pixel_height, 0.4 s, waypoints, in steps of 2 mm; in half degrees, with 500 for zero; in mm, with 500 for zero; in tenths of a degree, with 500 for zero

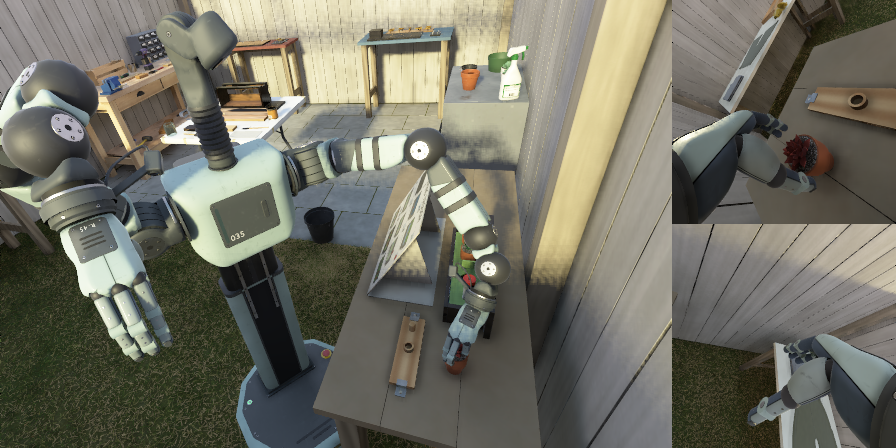R -244 298 270, 0 100 0, 54 0 -84, 81, tips 13 -10 103, 18 89 104, 3 90 105, -11 90 102. L 187 752 500, -1 100 1, 66 0 76, 71, tips 13 3 104, 20 -81 106, 5 -81 105, -8 -34 55. Base. Camera 1693, -7 60 80, 99 12 0

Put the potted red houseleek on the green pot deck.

R150309698t500500500 L455354453500500500501t500500500i500499500m500500500r500500500 B500500500
